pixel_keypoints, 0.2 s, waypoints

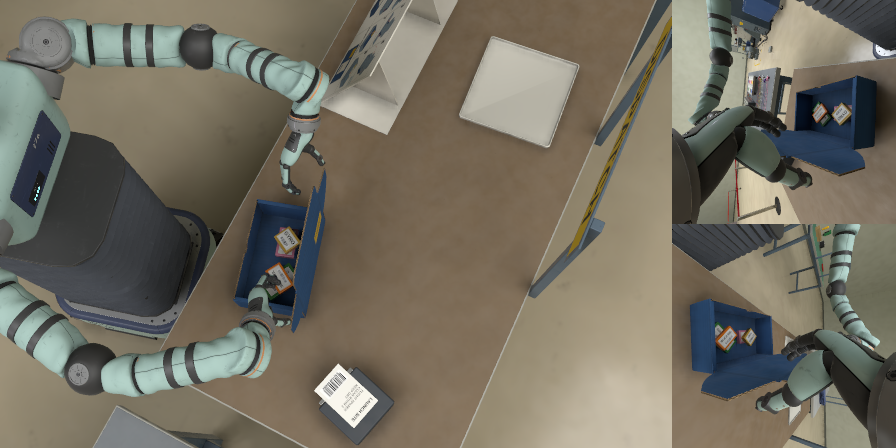R -110 154 1425, 50 8 86, -35 -89 30, 66, tips 13 0 105, 18 79 105, 4 79 105. L -59 -101 1501, 40 57 72, 68 -71 18, 66, tips 13 0 105, 18 -79 105, 3 -79 105. Base. Camera 2422, -6 -30 -95

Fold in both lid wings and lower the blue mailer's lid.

R413616515457643515443588513t500500500i500500500m500500500 L449380511489414511460457511t500500500i500501500m500500500
